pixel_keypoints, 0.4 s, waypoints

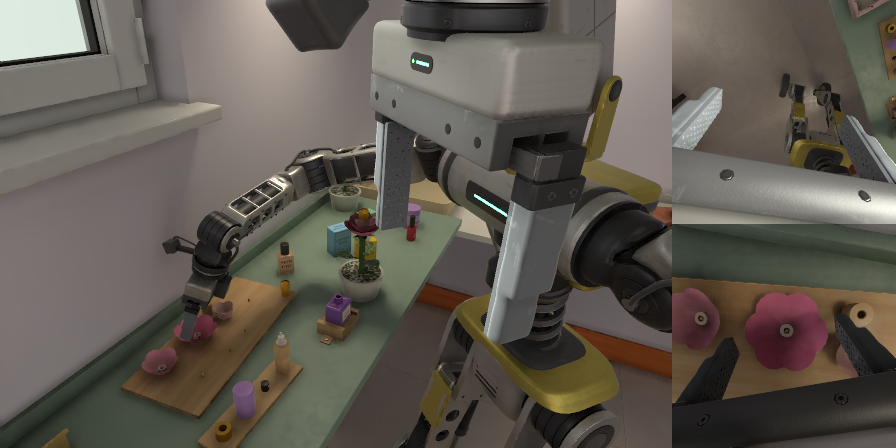R -281 185 911, -34 82 46, 8 -46 88, 91. L 61 17 265, -1 89 46, -36 -44 82, 110. Base. Camera 655, 1 -89 -46

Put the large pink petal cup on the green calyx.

R374582513351678512370624511 L632209500 B500500500
